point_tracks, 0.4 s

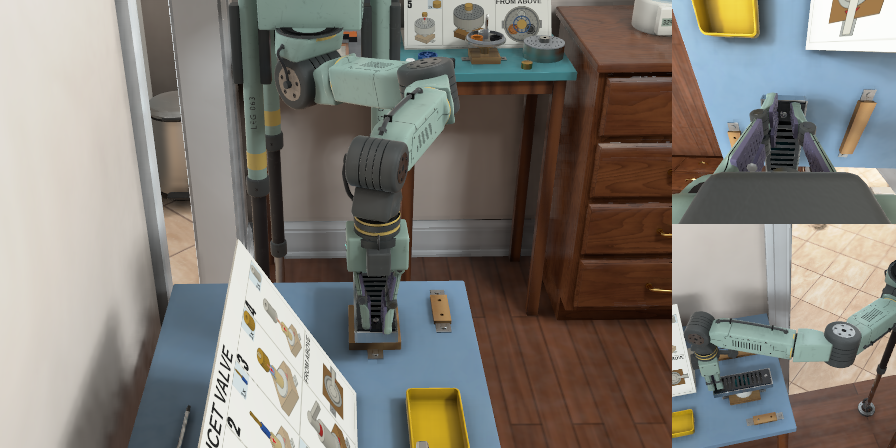R 59 133 1282, 2 86 51, -100 3 -1, 16. Base. Camera 1674, -1 -86 -51
0: (375.9, 244.5, 1.221)
1: (387.7, 314.4, 1.282)
2: (363.1, 315.1, 1.282)
base: (0.000, 0.000, 0.000)

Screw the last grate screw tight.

0: (380.2, 242.7, 1.224)
1: (385.6, 306.7, 1.298)
2: (372.9, 319.1, 1.272)
